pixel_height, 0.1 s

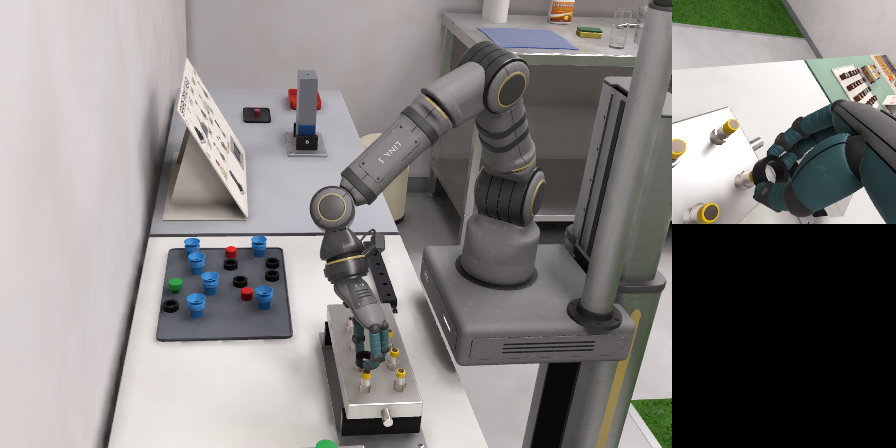R 81 677 931, 0 100 1, 46 1 -89, 21, tips 13 21 104, 20 54 105, 5 55 105. Base. Camera 812, 2 45 89, 100 -5 0

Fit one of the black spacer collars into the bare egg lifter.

R367357133499499500485t501514497i499493498m500494498 B500500500
